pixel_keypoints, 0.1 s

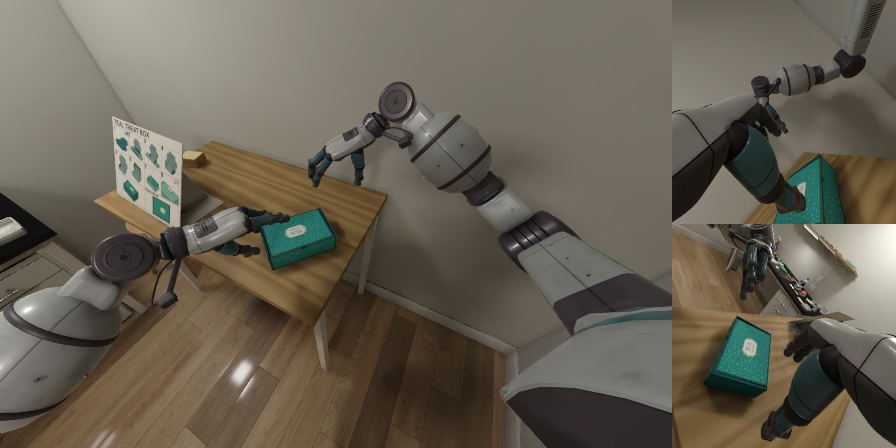R 4 -130 668, -15 61 78, -98 3 -21, 110, tips 21 -7 153, 30 123 155, 6 124 154. L -166 26 548, 49 14 86, -68 68 28, 69, tips 21 2 153, 21 -119 155, 9 -55 93. Base. Head -24 46. Camera 584, 0 -69 -72

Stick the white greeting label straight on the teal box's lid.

R508381500522434502477433499t500500500i500500500m500500500 L382506473417535481441495475t500508500i500493499m500500499 B500500500
